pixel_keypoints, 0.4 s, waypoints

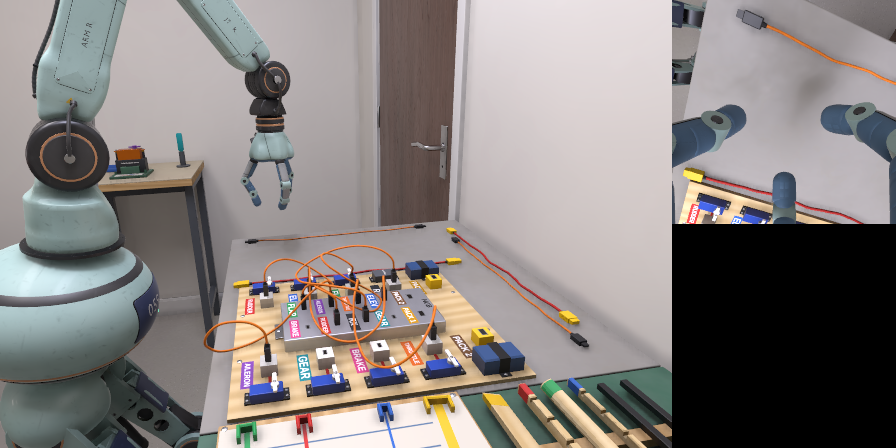R -136 -54 979, 2 95 30, 100 -3 3, 58, tips 0 -37 147, 32 18 146, -32 19 147. Base. Camera 367, -4 -95 -31

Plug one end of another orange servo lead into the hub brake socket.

R420414562405490557441488566t500500500i501500500m500500500 B499500500
